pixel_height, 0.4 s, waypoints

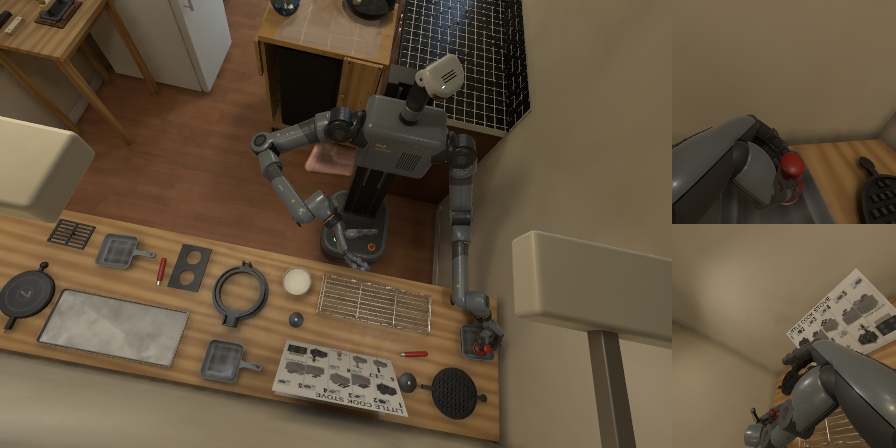R 214 944 298, 98 7 -21, -22 22 -95, 96, tips 17 -13 122, 29 106 123, 6 107 125, -18 107 121. L 745 1278 15, -13 71 -69, -99 -7 11, 24, tips 17 -25 123, 26 -69 125, 6 -63 125, -14 -43 57. Base. Camera 1336, 10 92 37, 99 -11 0

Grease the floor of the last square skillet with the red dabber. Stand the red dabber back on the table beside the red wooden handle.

R369249391500500500500 L491345113500500499485t502487497i499510497m500502498r500500500 B500500500
